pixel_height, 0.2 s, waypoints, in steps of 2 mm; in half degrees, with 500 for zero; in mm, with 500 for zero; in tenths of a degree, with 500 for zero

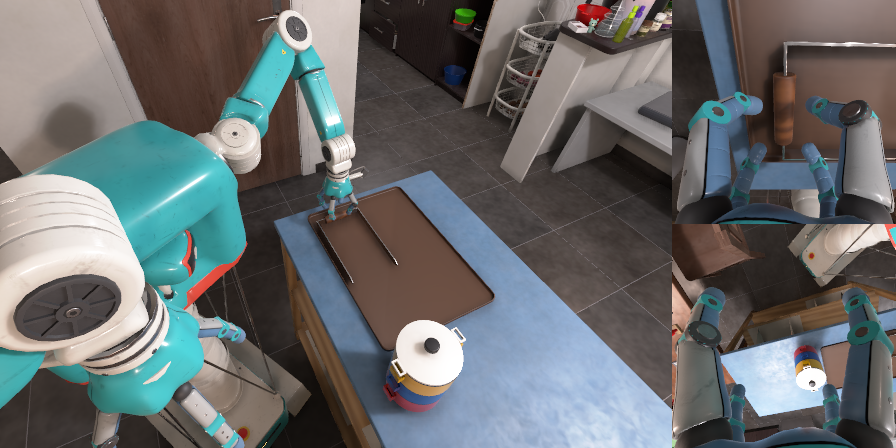R -142 369 114, 0 100 0, 59 0 81, 126, tips 0 -73 123, 72 0 123, 0 72 123, -72 0 123. L 16 781 770, 0 100 -1, 95 -1 -31, 57, tips 0 36 124, 35 0 123, 0 -35 123, -36 0 123. Base. Camera 1632, 1 74 67, 100 -2 0

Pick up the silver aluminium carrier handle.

R180392631 L337211416500500500476t500487499i490500501m500512500r513500499 B500500500
